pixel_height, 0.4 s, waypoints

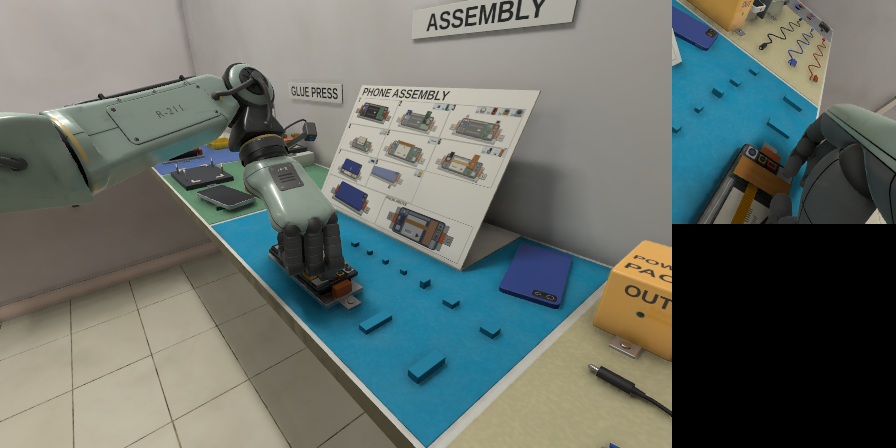R -46 267 412, 0 100 0, 56 0 -83, 10, tips 22 36 129, 23 77 131, 8 53 89, -13 48 80. Camera 301, -2 43 90, 100 4 0

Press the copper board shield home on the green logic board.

R321264036500500500501t500501500i500500500m499500500r500500500
